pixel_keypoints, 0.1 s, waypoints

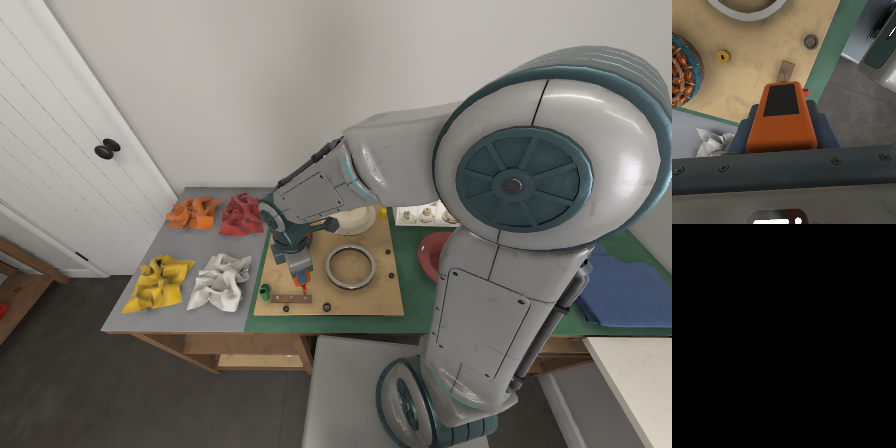R -90 113 603, 0 64 77, 40 71 -59, 42. Base. Camera 717, 0 -64 -77

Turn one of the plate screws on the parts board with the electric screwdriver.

R456526503459555498465581508 B500500500
